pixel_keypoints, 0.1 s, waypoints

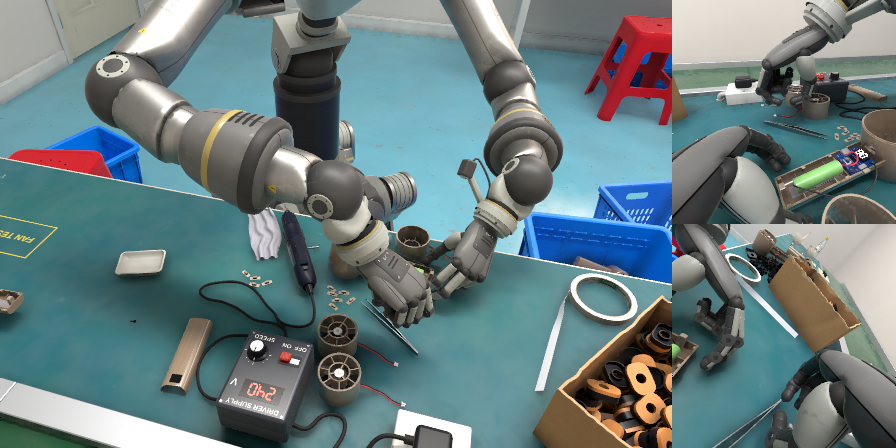R 82 121 660, -2 76 65, 88 32 -35, 4, tips 15 27 90, 15 51 92, 5 36 62, -8 34 55, -18 33 50. L 139 78 756, -64 50 58, 19 -63 75, 51, tips 13 -7 105, 20 -71 105, 6 -71 104, -9 -34 55, -18 -33 50. Camera 1316, 2 -76 -65

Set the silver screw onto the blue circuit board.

R571537500553631499567639501t500501500i500499500m500500500r500500500l501500500 L652521501590554501587600506t500496500i500503500m499503501r500500501l500500500
